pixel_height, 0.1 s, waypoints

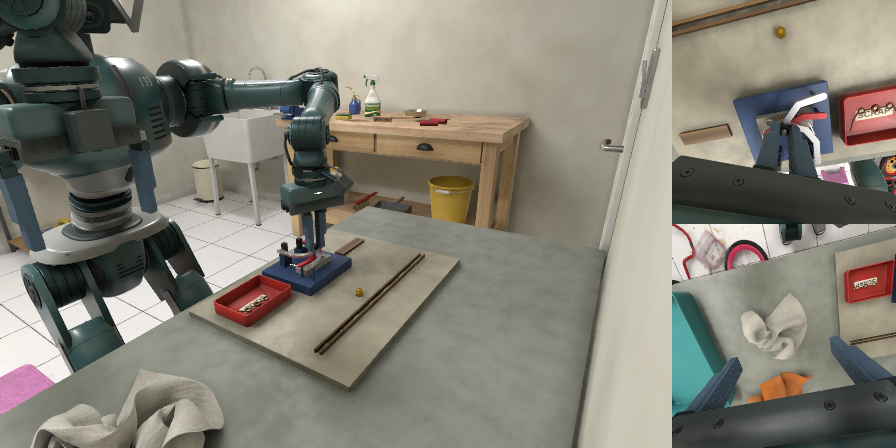R -262 147 409, 0 100 0, 56 0 83, 110. L -52 326 729, 0 100 0, -86 0 -51, 12. Base. Camera 413, -1 37 93, 100 3 0

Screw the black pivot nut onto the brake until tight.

R095217266 L314241087500573500495 B500500500
